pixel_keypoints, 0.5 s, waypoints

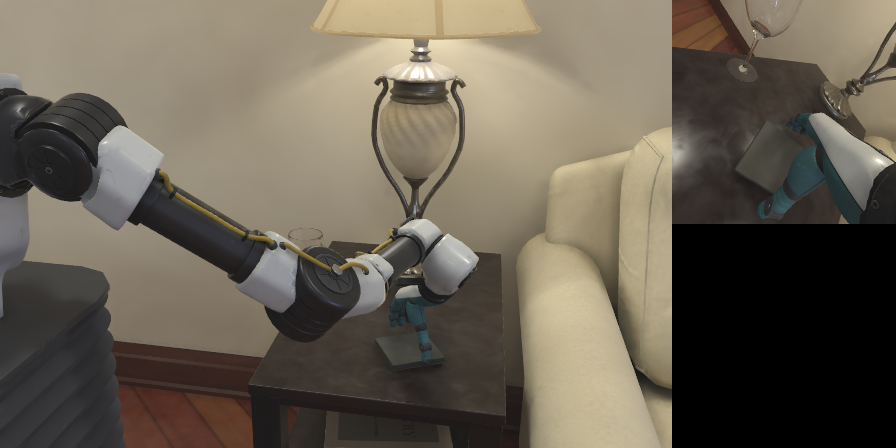R 136 212 1268, 0 93 36, -32 -34 88, 96, tips 16 -20 119, 21 114 120, 4 115 121, -12 115 117, -29 112 97. Camera 671, 0 -94 -35

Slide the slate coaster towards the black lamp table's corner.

R574585503586698503558651502t500500500i500500500m500499500r500499501l500499500
